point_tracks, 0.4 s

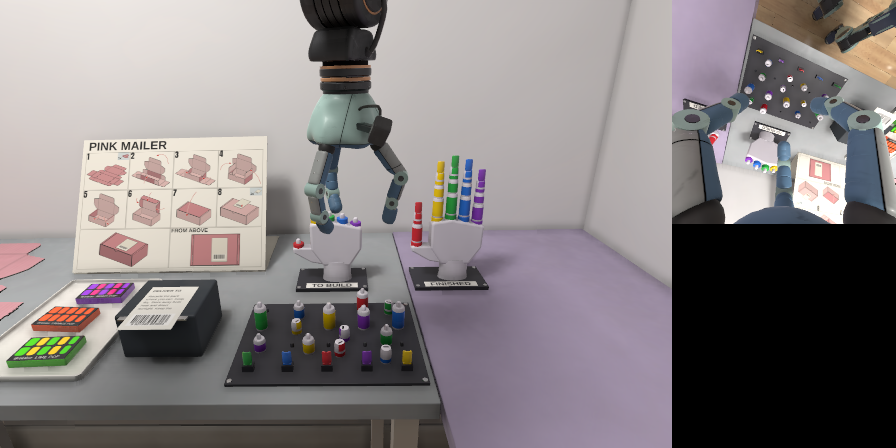R 15 -15 522, 3 93 36, -99 -3 15, 75, tips 0 -52 147, 37 21 147, -37 21 147. Base. Camera 400, -3 -93 -36
0: (345.2, 116.7, 0.479)
1: (383.5, 212.3, 0.515)
2: (311.1, 210.4, 0.529)
3: (0.000, -0.052, 0.147)
4: (0.037, 0.021, 0.147)
5: (-0.037, 0.021, 0.147)
base: (0.000, 0.000, 0.000)

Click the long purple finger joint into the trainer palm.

0: (353.6, 155.1, 0.524)
1: (376.0, 238.2, 0.568)
2: (333.3, 240.1, 0.566)
3: (0.000, -0.034, 0.147)
4: (0.020, 0.012, 0.147)
5: (-0.020, 0.012, 0.147)
